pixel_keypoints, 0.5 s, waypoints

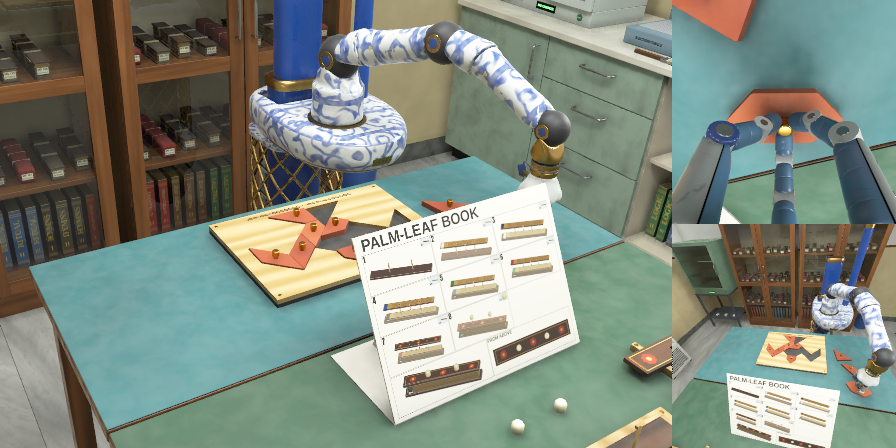R 436 21 1649, -4 87 50, 96 17 -23, 8, tips 0 -11 146, 11 7 146, -11 6 146. Base. Camera 849, 4 -87 -50

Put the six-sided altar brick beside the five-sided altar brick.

R704423491690495491700497492t500517490i478487484m522487484 B500500500
